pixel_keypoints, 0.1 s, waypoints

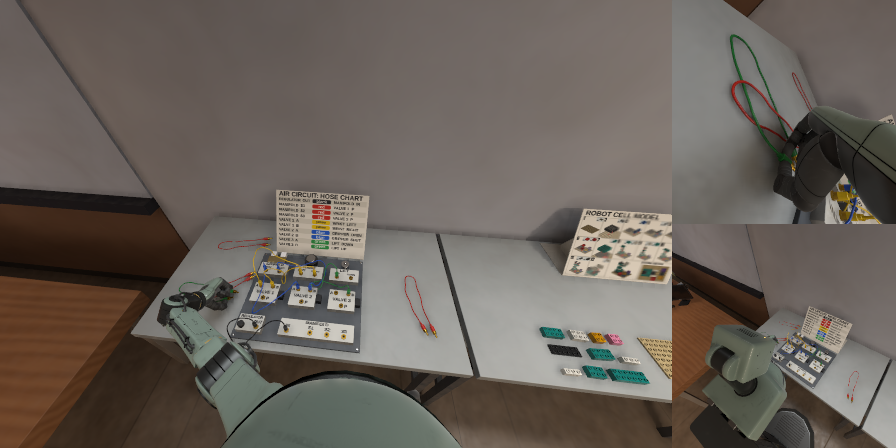R -442 308 952, 38 57 73, -20 -72 66, 0, tips 20 42 128, 25 69 130, 8 52 81, -13 49 72. Base. Head 3 44. Camera 889, 0 -72 -70

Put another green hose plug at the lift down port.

R368593490390612491391605491t504516491i503485491m500500497r500500499 B500500500 E502504
